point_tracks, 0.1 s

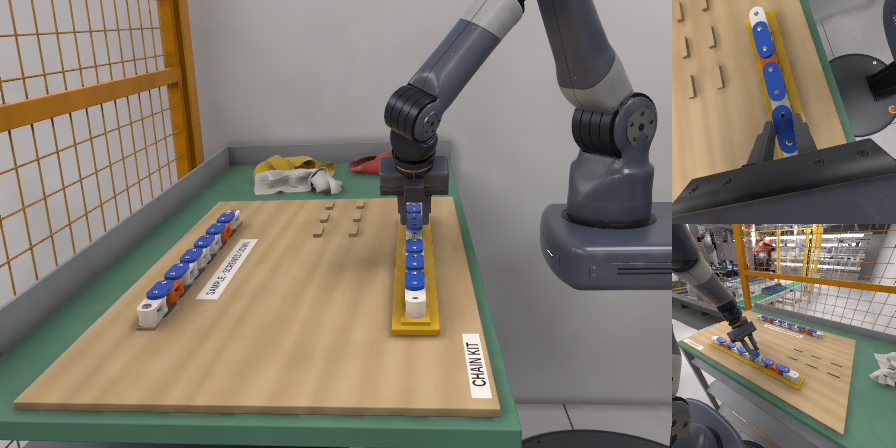R 137 -13 1188, 9 68 72, 99 -1 -12, 27. Base. Camera 422, -5 -96 -29
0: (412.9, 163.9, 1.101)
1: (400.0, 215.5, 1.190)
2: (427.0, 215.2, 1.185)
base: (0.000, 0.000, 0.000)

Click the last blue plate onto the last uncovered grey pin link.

0: (412.4, 170.3, 1.104)
1: (407.2, 221.2, 1.192)
2: (419.0, 221.1, 1.190)
